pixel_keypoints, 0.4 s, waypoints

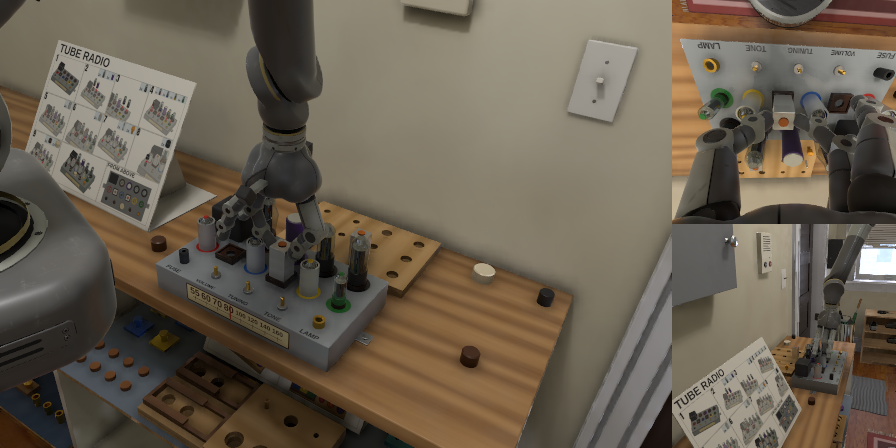R -84 30 875, -7 81 58, -85 -36 39, 24, tips 0 -25 175, 30 95 176, 0 22 177, -30 103 174. Base. Camera 610, 7 -85 -52

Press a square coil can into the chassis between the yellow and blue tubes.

R447428499458534498434517500t500498500i500501500m500502500r500501500 B500500500
